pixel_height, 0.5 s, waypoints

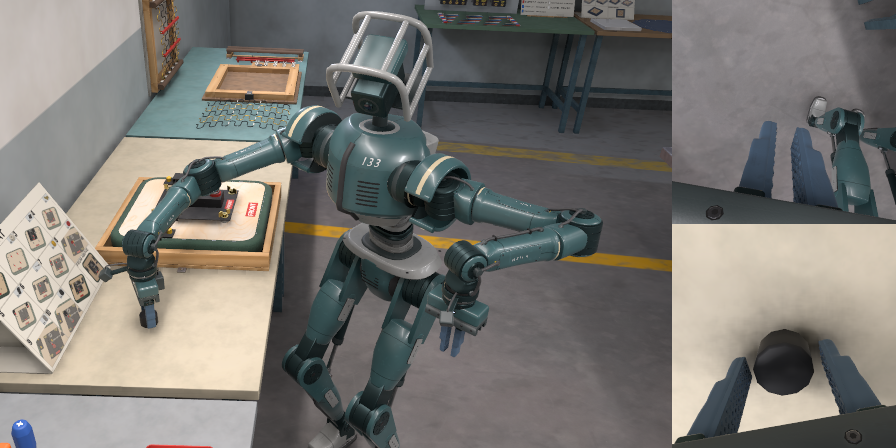R -424 1008 1261, 0 100 0, -44 0 90, 56. L 265 844 987, 0 100 1, -78 -1 62, 14. Base. Camera 1030, 2 50 87, 100 -4 0

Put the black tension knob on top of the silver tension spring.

R147315020500500500477 L449346187500500500499 B500500500
